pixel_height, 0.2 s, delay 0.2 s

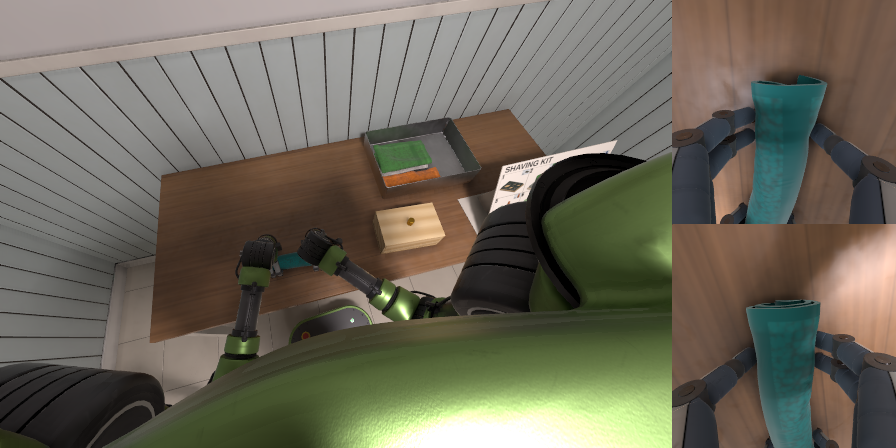R -63 839 267, 1 99 -10, 14 -10 -99, 51, tips 0 -34 145, 12 35 146, -12 34 146. L -212 839 245, 3 99 -10, -22 10 97, 53, tips 0 34 145, 12 -35 146, -12 -35 146. Base. Camera 860, 0 90 43, 100 0 0

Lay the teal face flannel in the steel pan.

R317257020500500500483t500508499i500492500m500492500 L276262020500500500482t500491499i500509499m500509499 B500500500
